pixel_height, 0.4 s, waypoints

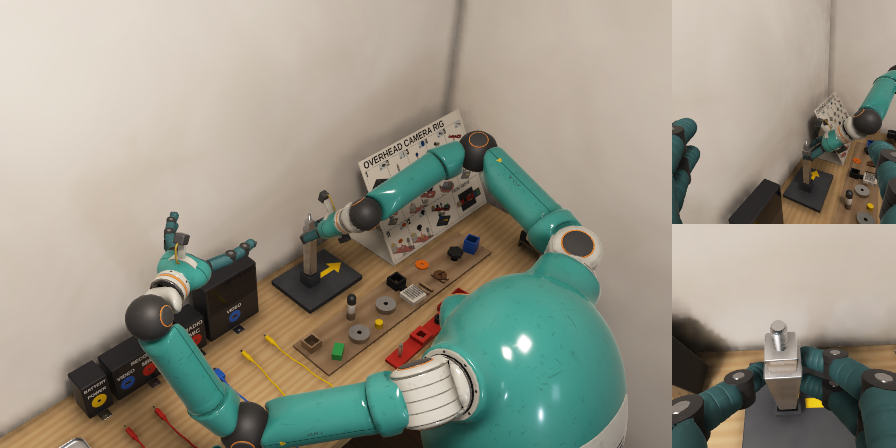R -38 1110 1359, -52 67 53, 71 -1 70, 19, tips 0 -18 144, 12 17 146, -12 18 146. L -211 825 1002, 26 7 96, 96 11 -27, 126, tips 0 75 145, 12 -74 147, -12 -74 147. Base. Camera 1297, 1 62 78, 100 -2 0

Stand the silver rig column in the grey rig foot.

R310240162500500500485t500524488i500481492m500480492 L209233472 B500500500
